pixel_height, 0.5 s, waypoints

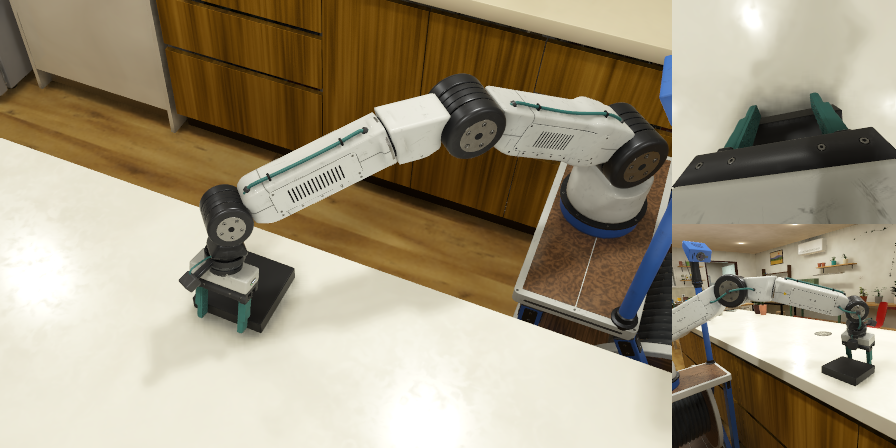R -196 1214 825, -10 96 -24, -91 0 41, 70. Camera 1240, 1 76 65, 100 -1 0

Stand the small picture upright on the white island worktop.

R239288026500500500500
